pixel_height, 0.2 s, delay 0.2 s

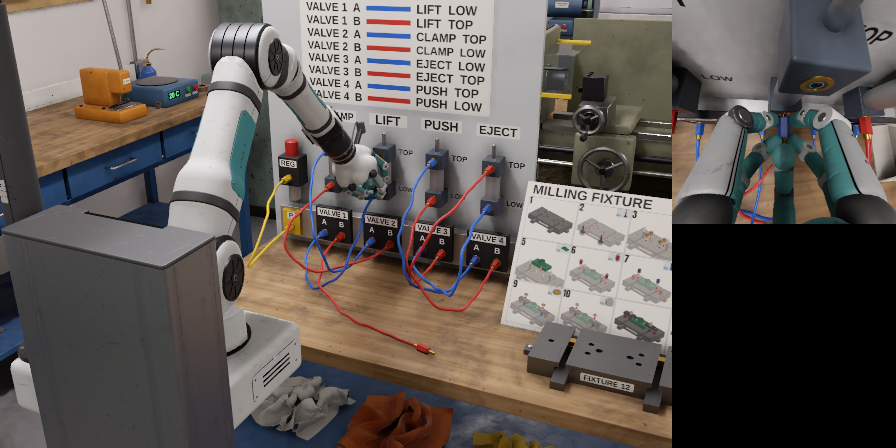R 69 605 1677, 44 77 47, 30 37 -88, 23, tips 0 -25 147, 23 -7 146, 3 13 145, 12 -17 93, -13 1 144. Base. Camera 799, -1 38 93, 100 3 0

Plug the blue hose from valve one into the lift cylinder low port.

R375188198501500500484t500500500i500500500m495489493r500500501l512501493 B500500500
